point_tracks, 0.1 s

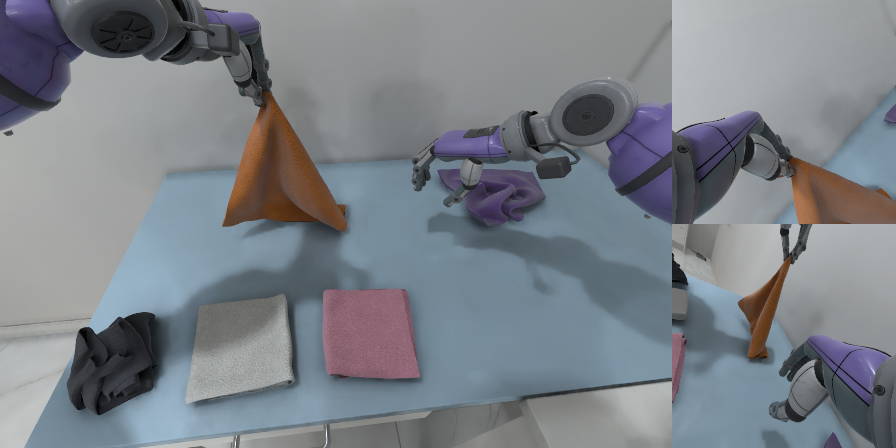R 171 -57 493, -13 61 78, -78 -55 30, 41, tips 15 19 124, 21 74 125, 4 75 125, -12 74 122. L -111 -192 414, 10 36 93, -23 92 -33, 0, tips 14 -39 126, 22 -53 126, 3 -49 125, -13 -47 122. Base. Head -6 46. Camera 1271, 0 -70 -72
0: (468.3, 130.7, 0.399)
1: (449.4, 199.5, 0.484)
2: (418.6, 181.5, 0.502)
3: (0.015, 0.019, 0.124)
4: (0.021, 0.074, 0.125)
5: (0.004, 0.075, 0.125)
6: (-0.012, 0.074, 0.122)
10: (219.5, 2.2, 0.302)
11: (256.6, 96.4, 0.410)
12: (261.0, 85.9, 0.417)
13: (0.014, -0.039, 0.126)
14: (0.022, -0.053, 0.126)
15: (0.003, -0.049, 0.125)
16: (-0.013, -0.047, 0.122)
base: (0.000, 0.000, 0.000)
head: (-0.098, 0.801)

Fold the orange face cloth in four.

0: (471.4, 134.4, 0.389)
1: (449.2, 203.2, 0.475)
2: (418.5, 183.9, 0.492)
4: (0.021, 0.075, 0.125)
6: (-0.012, 0.075, 0.122)
10: (226.0, -28.7, 0.281)
11: (263.1, 76.4, 0.392)
12: (266.9, 65.1, 0.398)
13: (0.019, -0.076, 0.107)
14: (0.018, -0.029, 0.116)
15: (0.005, -0.041, 0.120)
head: (-0.100, 0.801)
